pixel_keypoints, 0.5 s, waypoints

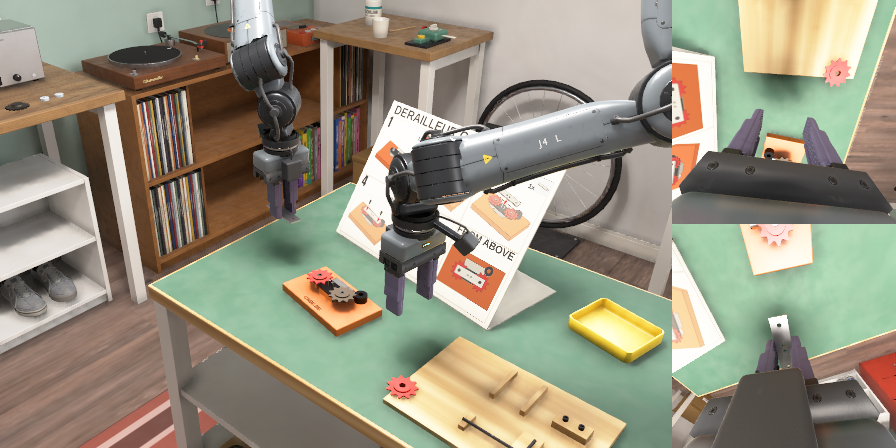R -102 -29 1259, -1 87 49, -81 28 -52, 21. L 116 115 1025, 0 87 49, -77 31 -56, 57. Base. Camera 1539, 0 -87 -49

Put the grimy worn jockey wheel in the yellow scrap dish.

R432381535438462529430466538 L519482570500588569535565564 B500500500
